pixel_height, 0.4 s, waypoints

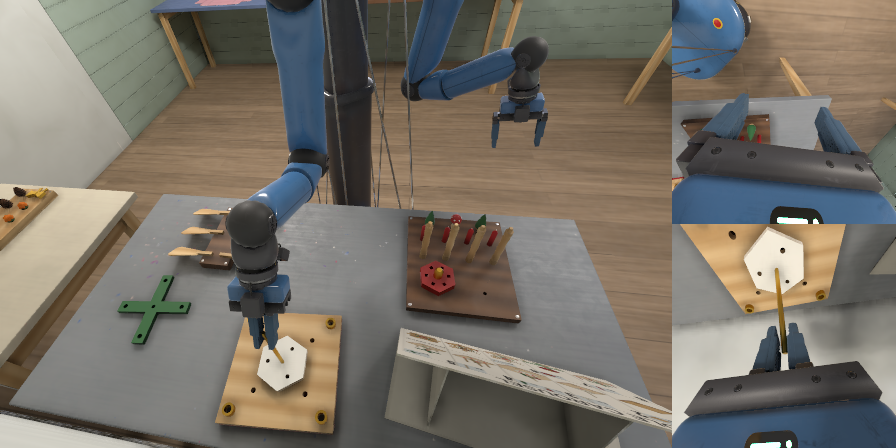R -173 557 212, -4 87 -50, 100 0 -9, 16. L 459 548 744, 15 98 -13, 94 -18 -30, 94. Base. Camera 721, -6 76 65, 100 8 0

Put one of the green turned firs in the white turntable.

R263327198500500500500 L514140173 B500500500
